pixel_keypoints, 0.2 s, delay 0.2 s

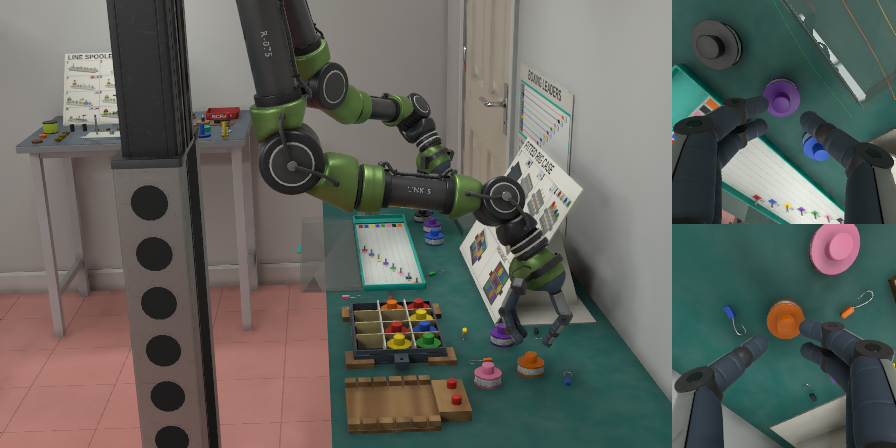R 330 185 1478, 2 95 32, -88 -13 46, 28, tips 0 -23 145, 12 22 147, -12 22 146. L 239 -45 2178, 3 95 32, 73 20 -66, 28, tips 0 23 145, 12 -22 146, -12 -22 146. Base. Camera 721, -3 -95 -32

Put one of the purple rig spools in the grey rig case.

R699564500709668500681660500t500500500i500500500m500500500 L596418504601490505589485503t500496500i500505500m500504500 B500500500
